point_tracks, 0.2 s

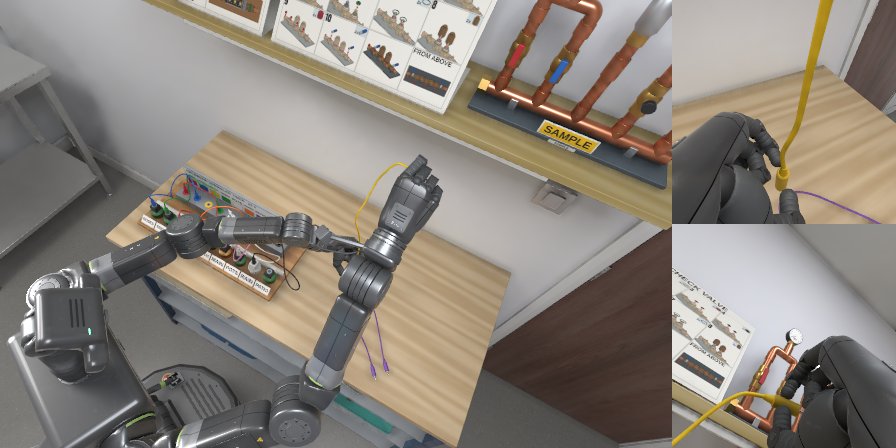R 150 -94 692, 48 -58 66, 20 -66 -72, 1, tips 17 35 106, 19 56 108, 6 45 63, -10 43 56, -22 42 51. L 52 128 1084, 35 85 39, -67 52 -53, 13, tips 18 -27 106, 18 -67 108, 6 -43 74, -10 -40 66, -21 -39 60. Base. Camera 2035, 10 -55 -83
0: (393.7, 206.9, 0.612)
1: (417.4, 174.3, 0.699)
2: (421.6, 165.2, 0.684)
3: (0.017, 0.035, 0.106)
4: (0.019, 0.056, 0.108)
5: (0.006, 0.045, 0.063)
6: (-0.010, 0.043, 0.056)
7: (-0.022, 0.042, 0.051)
10: (338.9, 232.7, 1.037)
11: (350.0, 272.4, 1.075)
12: (357.6, 265.6, 1.093)
13: (0.018, -0.027, 0.106)
14: (0.018, -0.067, 0.108)
15: (0.006, -0.043, 0.074)
16: (-0.010, -0.040, 0.066)
17: (-0.021, -0.039, 0.060)
base: (0.000, 0.000, 0.000)

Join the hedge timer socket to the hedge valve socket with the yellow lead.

0: (393.8, 207.0, 0.612)
1: (417.6, 174.1, 0.699)
2: (421.6, 165.5, 0.684)
3: (0.018, 0.039, 0.104)
4: (0.020, 0.051, 0.104)
6: (-0.011, 0.043, 0.055)
10: (339.1, 232.8, 1.037)
11: (350.4, 272.4, 1.075)
12: (357.7, 265.7, 1.092)
13: (0.018, -0.029, 0.106)
14: (0.018, -0.065, 0.108)
15: (0.006, -0.044, 0.075)
17: (-0.021, -0.039, 0.059)
